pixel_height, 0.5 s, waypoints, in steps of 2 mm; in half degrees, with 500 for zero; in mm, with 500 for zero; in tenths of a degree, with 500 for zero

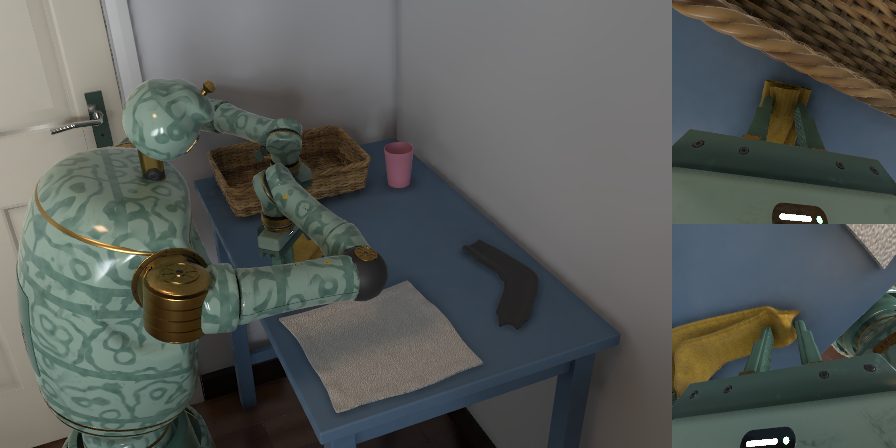R -150 882 1261, 0 100 0, -39 0 -92, 30. L -158 883 1506, -6 100 8, 84 1 55, 30. Base. Camera 1707, -2 52 85, 100 5 0

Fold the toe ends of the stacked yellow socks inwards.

R281256435502500499512 L283197436500516499503 B500500500
